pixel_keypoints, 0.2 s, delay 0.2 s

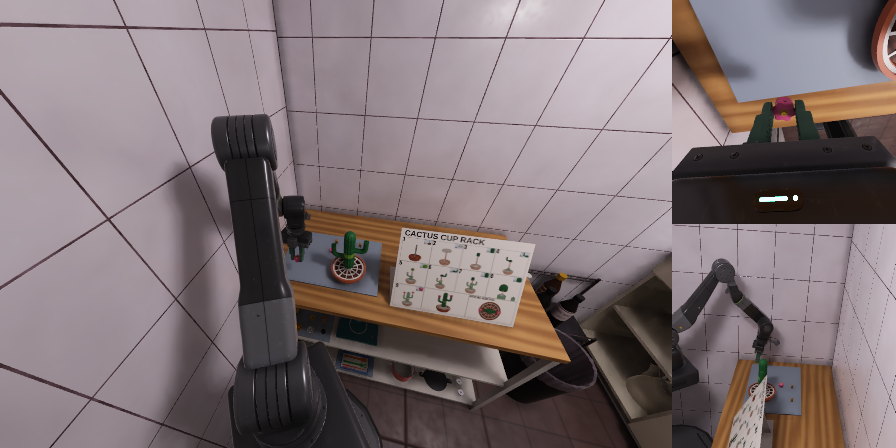R -154 133 888, -5 86 51, 96 18 -22, 26. Camera 1542, 0 -76 -65

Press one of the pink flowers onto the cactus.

R471485478471526472476526485
